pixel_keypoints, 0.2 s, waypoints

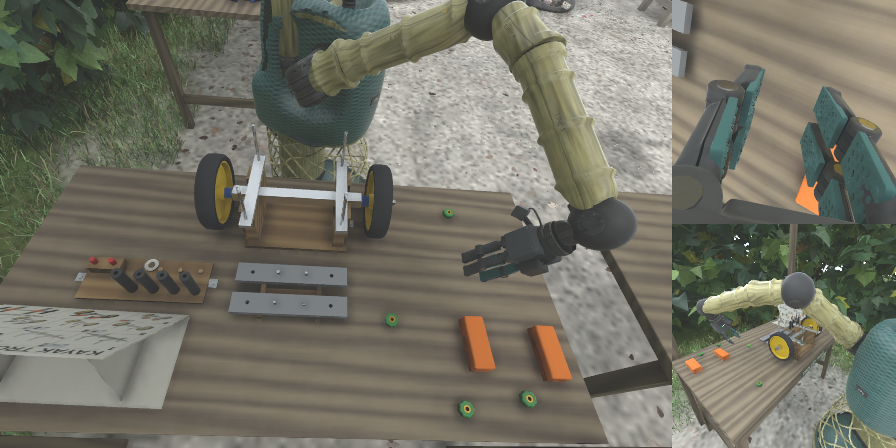R 311 91 688, -50 40 77, 86 30 41, 41. Base. Camera 768, 8 -57 -82

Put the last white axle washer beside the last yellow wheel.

R695533500631556500650566500 B500500437
